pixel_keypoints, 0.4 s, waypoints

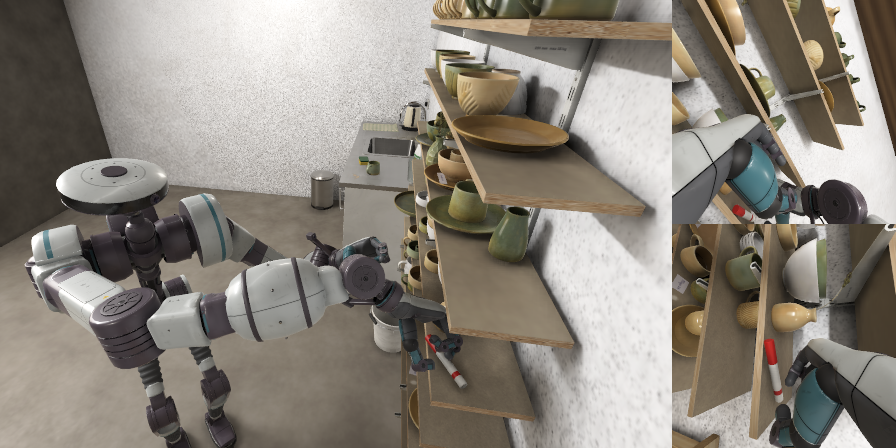R 217 286 718, 35 91 -22, 86 -22 46, 18, tips 24 31 133, 26 85 135, 8 54 93. L 85 96 856, 11 24 -96, -90 44 0, 23, tips 21 -28 153, 22 -89 155, 8 -54 93. Camera 641, 2 -86 -50

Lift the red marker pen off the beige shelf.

R591628495606721498623706498t500500500i500500500m500500501 L525535500526563500542551500t500500500i500501500m500500501
